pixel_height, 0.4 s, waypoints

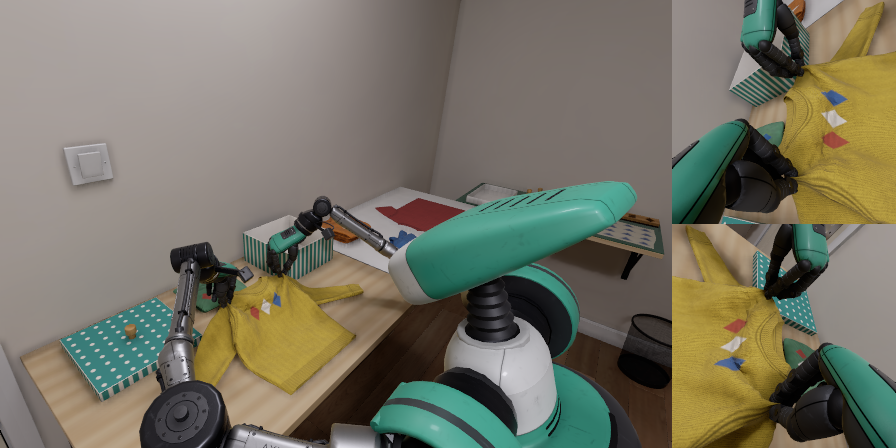R -130 540 866, -10 99 8, -91 -6 -40, 0, tips 16 38 124, 21 51 126, 5 50 126, -12 47 122, -27 49 110. L -246 538 719, -10 99 9, -18 7 -98, 0, tips 15 -41 124, 21 -53 127, 3 -49 125, -12 -46 122, -27 -49 110. Base. Camera 648, 2 41 91, 100 -5 0

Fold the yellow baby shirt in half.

R281264132503500503500t506543474i496473486m499486492r500500500l500501500 L225293133502500504500t506457473i497528485m502512493r500500500l500499500 B500500500
